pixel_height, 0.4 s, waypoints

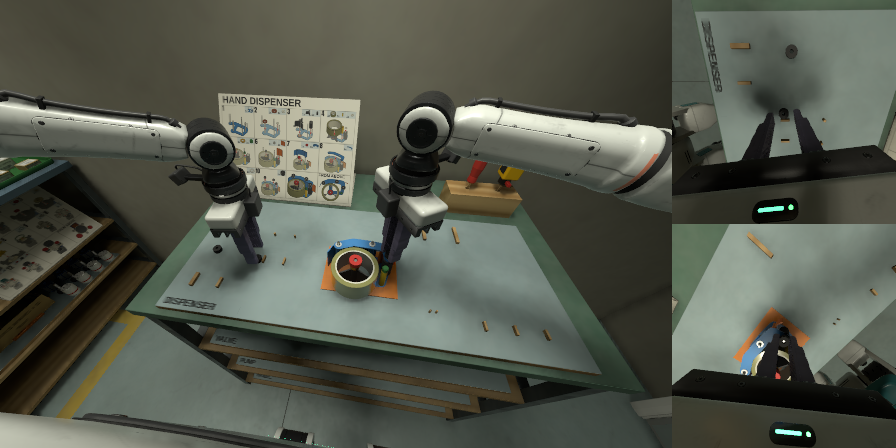R 114 369 285, 0 100 0, 38 -1 -92, 18. L -189 414 321, 0 100 -1, 0 1 100, 36. Base. Head 8 45. Camera 465, 0 71 70, 100 0 0

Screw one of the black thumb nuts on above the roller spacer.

R389251094500566500515 L253250051 B500500500
